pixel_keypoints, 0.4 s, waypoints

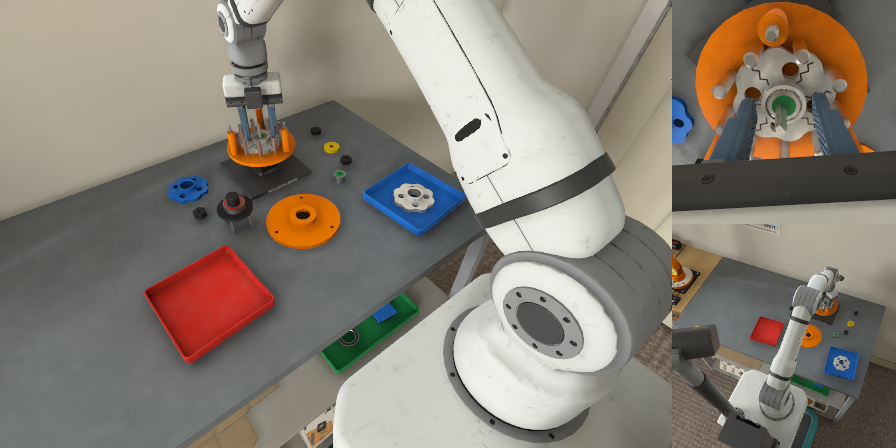R -166 -203 805, 0 70 72, 99 -11 12, 45. Base. Camera 541, 0 -70 -72

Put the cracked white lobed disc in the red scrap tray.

R416288510414368511435365508 B500500500
